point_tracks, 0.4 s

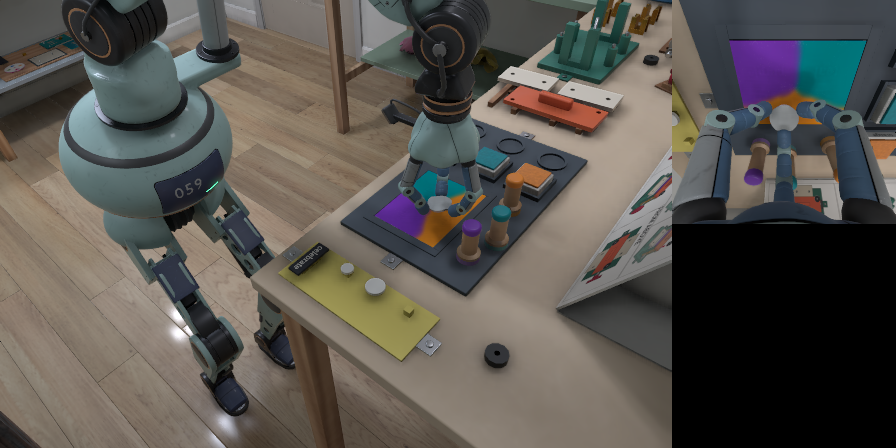R 151 -34 753, 8 72 68, 95 -26 16, 33, tips 0 -24 147, 21 13 146, -20 12 146. Base. Camera 541, -9 -72 -69
0: (443.8, 130.1, 0.671)
1: (422.2, 204.5, 0.749)
2: (455.4, 195.4, 0.757)
3: (0.000, -0.024, 0.147)
4: (0.021, 0.013, 0.146)
5: (-0.020, 0.012, 0.146)
base: (0.000, 0.000, 0.000)

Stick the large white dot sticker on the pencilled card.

0: (452.8, 137.2, 0.686)
1: (430.9, 209.2, 0.764)
2: (463.2, 200.2, 0.772)
3: (0.000, -0.025, 0.146)
4: (0.021, 0.012, 0.146)
5: (-0.021, 0.012, 0.146)
